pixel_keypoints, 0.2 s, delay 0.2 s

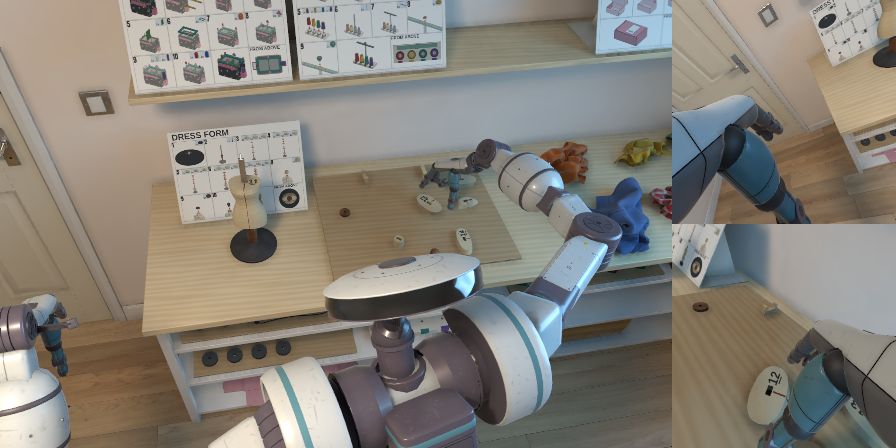R 338 -101 1872, -25 79 56, -63 -57 53, 77, tips 21 -9 153, 21 123 155, 9 54 92. L -592 248 1190, -1 68 73, 38 68 -63, 119, tips 22 14 152, 30 -130 154, 6 -130 154. Base. Camera 2150, 1 -68 -73

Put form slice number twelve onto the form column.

R605420508601474509584454506t500512500i500497499m500500500 L203623501 B500500500
